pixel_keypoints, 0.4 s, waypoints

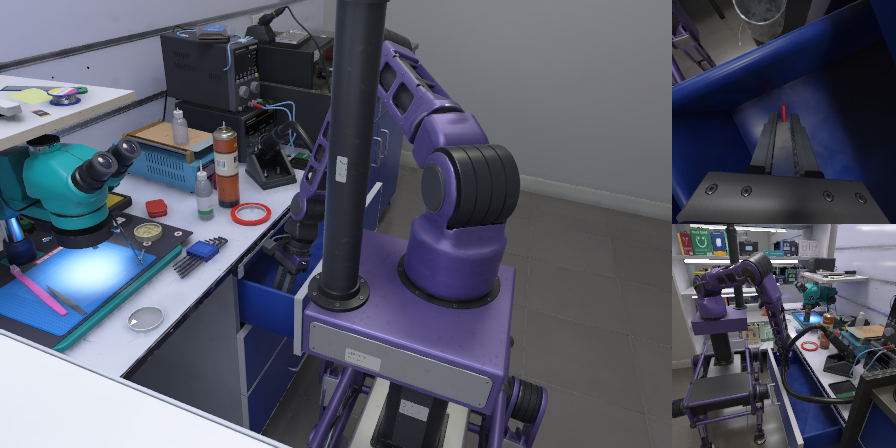R -137 182 1114, -32 90 31, -63 -44 64, 18. Camera 1333, 6 -85 -53

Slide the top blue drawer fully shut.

R474475423464555428454543429
